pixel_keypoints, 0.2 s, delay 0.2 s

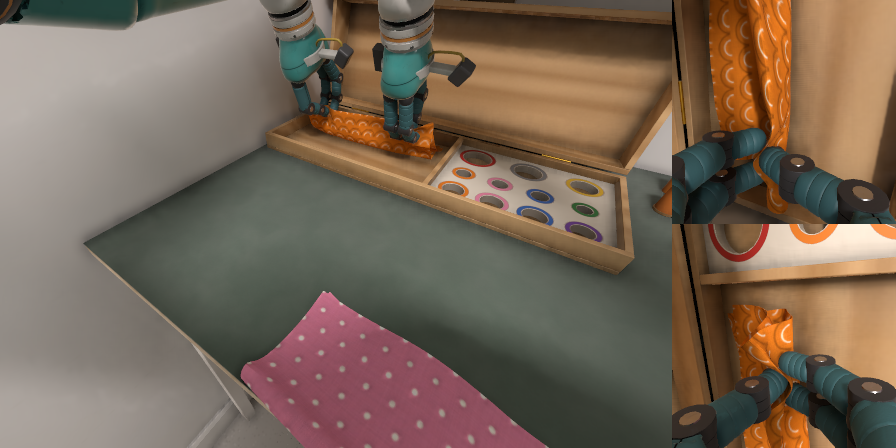R 119 -153 472, 24 46 86, -52 81 -29, 0, tips 0 -7 147, 12 5 148, -12 6 148. L -25 -203 532, 21 47 86, -52 80 -31, 0, tips 0 -7 142, 12 -19 145, -12 -18 145. Base. Head 10 42. Camera 263, 0 -74 -67

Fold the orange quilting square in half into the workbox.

R565274506568373500561388492t500513494i500490496m500490495 L461253504474359491482346498t500497498i500504499m500503499
